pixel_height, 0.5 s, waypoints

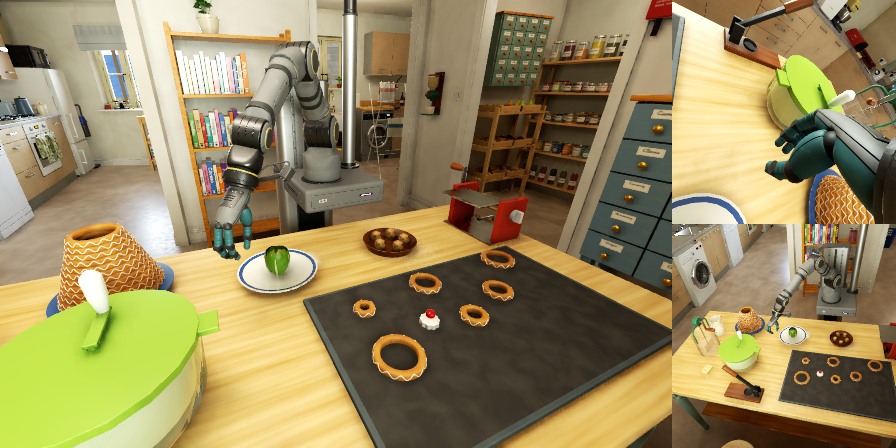R -182 277 496, 4 99 9, -41 10 -91, 22, tips 13 22 105, 18 56 105, 3 57 105. Base. Camera 433, 0 41 91, 100 1 0

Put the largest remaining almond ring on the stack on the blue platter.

R341289104500457500501t500499500i500500500m500500500 B500500500
